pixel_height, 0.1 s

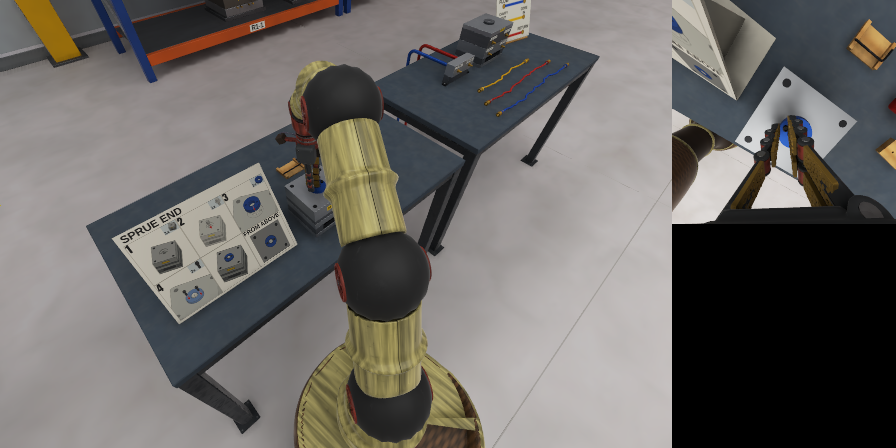R -76 742 746, 1 100 1, 18 -1 98, 13. Camera 909, 0 79 62, 100 0 0

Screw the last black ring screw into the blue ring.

R311182169500500500501
